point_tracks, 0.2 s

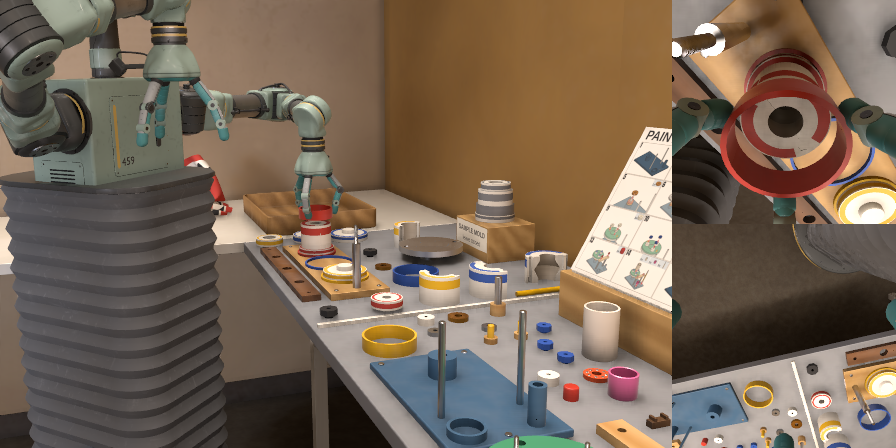R -275 -154 1231, 2 98 21, 46 -20 86, 142, tips 0 -82 147, 71 41 147, -71 41 147. L -53 -35 1805, 2 98 21, 98 -7 20, 79, tips 0 49 146, 41 -23 146, -40 -23 146. Base. Camera 473, -2 -98 -21
0: (170.0, 61.4, 1.206)
1: (141.9, 137.5, 1.161)
2: (204.0, 129.2, 1.301)
3: (0.000, -0.082, 0.147)
4: (0.071, 0.041, 0.147)
5: (-0.071, 0.041, 0.147)
10: (312.4, 161.5, 1.780)
11: (332.9, 207.7, 1.816)
12: (294.4, 210.1, 1.795)
13: (0.000, 0.049, 0.146)
14: (0.041, -0.023, 0.146)
15: (-0.040, -0.023, 0.146)
base: (0.000, 0.000, 0.000)

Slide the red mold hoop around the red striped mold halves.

0: (169.9, 61.4, 1.206)
1: (141.8, 137.6, 1.161)
2: (204.0, 129.2, 1.301)
10: (310.6, 162.6, 1.780)
11: (329.5, 208.5, 1.814)
12: (296.8, 211.4, 1.798)
13: (0.000, 0.035, 0.145)
14: (0.023, -0.013, 0.143)
15: (-0.024, -0.012, 0.142)
base: (0.000, 0.000, 0.001)
